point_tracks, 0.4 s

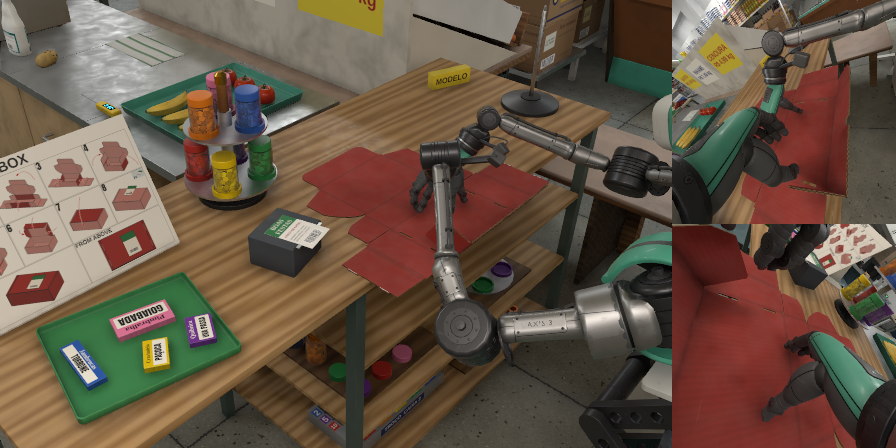R 247 -50 1647, 1 82 57, -95 18 -25, 96, tips 15 -11 123, 21 105 125, 4 107 125, -13 107 122, -28 104 102. L 240 -53 1468, 13 73 67, -12 68 -72, 48, tips 15 -16 124, 21 -79 126, 4 -79 125, -12 -79 122, -27 -81 109. Base. Camera 1820, -1 -82 -58
0: (444.9, 156.7, 1.579)
1: (463.2, 197.3, 1.662)
2: (417.9, 206.0, 1.632)
3: (0.015, -0.011, 0.123)
4: (0.021, 0.105, 0.125)
5: (0.004, 0.107, 0.125)
6: (-0.013, 0.107, 0.122)
7: (-0.028, 0.104, 0.102)
10: (448.8, 151.6, 1.387)
11: (450.0, 208.5, 1.443)
12: (450.1, 186.9, 1.492)
13: (0.015, -0.016, 0.124)
14: (0.021, -0.079, 0.126)
15: (0.004, -0.079, 0.125)
16: (-0.012, -0.079, 0.122)
17: (-0.027, -0.081, 0.109)
base: (0.000, 0.000, 0.000)

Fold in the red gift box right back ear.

0: (451.4, 141.5, 1.574)
1: (463.8, 184.1, 1.657)
2: (425.5, 190.0, 1.629)
3: (0.015, 0.003, 0.124)
4: (0.021, 0.093, 0.125)
5: (0.004, 0.096, 0.125)
6: (-0.013, 0.094, 0.122)
7: (-0.027, 0.093, 0.107)
10: (466.4, 154.2, 1.421)
11: (458.4, 214.7, 1.476)
12: (470.2, 176.6, 1.545)
13: (0.015, 0.010, 0.124)
14: (0.021, -0.101, 0.125)
15: (0.004, -0.104, 0.125)
16: (-0.012, -0.104, 0.122)
17: (-0.028, -0.101, 0.104)
